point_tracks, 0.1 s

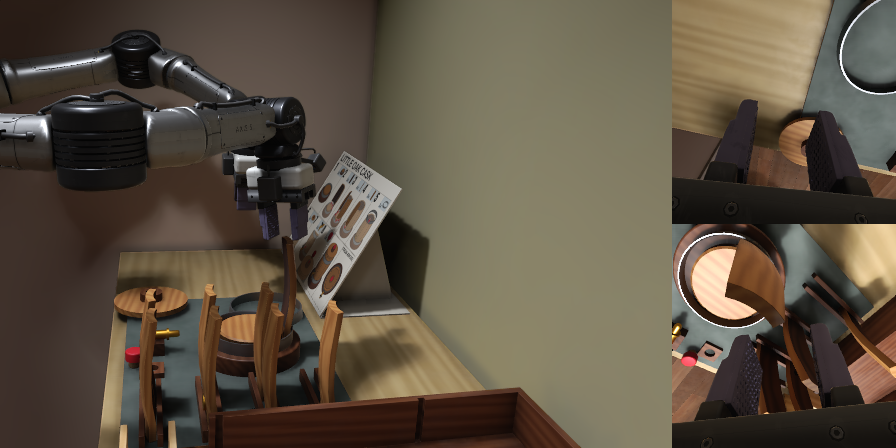R -81 10 1105, 7 97 21, 92 2 -39, 40. L -184 -50 1402, -9 92 39, 22 40 -89, 40. Base. Camera 548, 6 -96 -27
0: (277.3, 154.5, 1.079)
1: (267.7, 228.9, 1.116)
2: (301.1, 229.6, 1.093)
10: (246.6, 141.6, 1.355)
11: (246.0, 204.1, 1.375)
12: (242.8, 193.2, 1.428)
base: (0.000, 0.000, 0.000)

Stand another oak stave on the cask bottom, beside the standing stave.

0: (278.0, 156.8, 1.062)
1: (270.7, 231.5, 1.104)
2: (292.8, 235.9, 1.058)
10: (246.4, 141.7, 1.355)
11: (245.7, 204.2, 1.375)
12: (242.5, 193.4, 1.428)
